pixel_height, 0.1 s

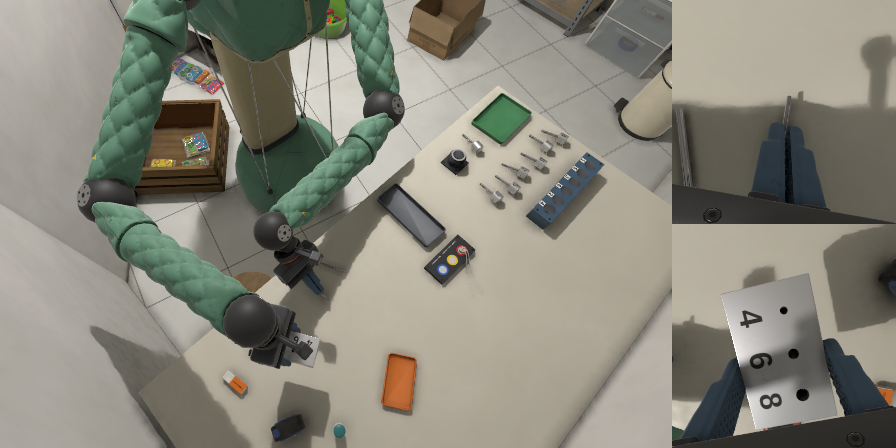R -86 890 122, 24 97 -6, -25 0 -97, 60. L -33 982 275, 46 79 -41, -67 1 -74, 2. Camera 1021, 1 91 42, 100 -1 0

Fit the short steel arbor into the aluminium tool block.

R289344133500500500490 L316284069500500500498
